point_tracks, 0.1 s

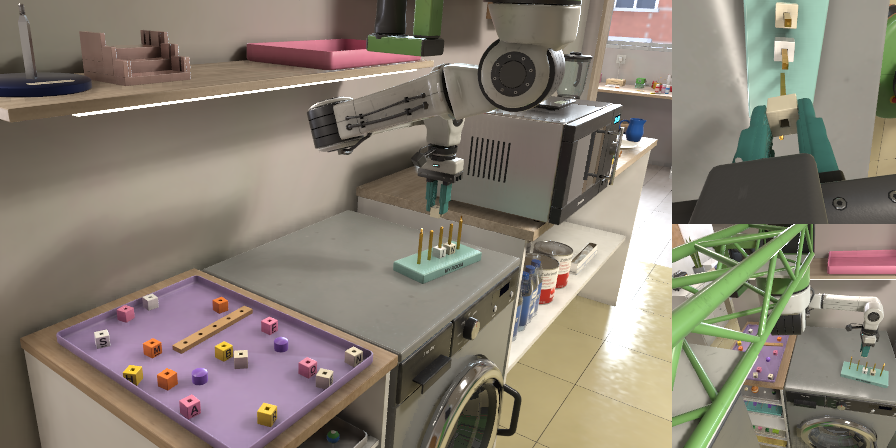R 245 -41 1436, -3 94 35, 82 22 -53, 23. Base. Camera 624, 3 -93 -35
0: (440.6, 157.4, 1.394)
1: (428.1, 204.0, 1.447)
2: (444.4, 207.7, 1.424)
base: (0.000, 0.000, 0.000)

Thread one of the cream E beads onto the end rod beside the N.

0: (455.8, 154.0, 1.429)
1: (444.7, 199.7, 1.482)
2: (456.6, 203.0, 1.460)
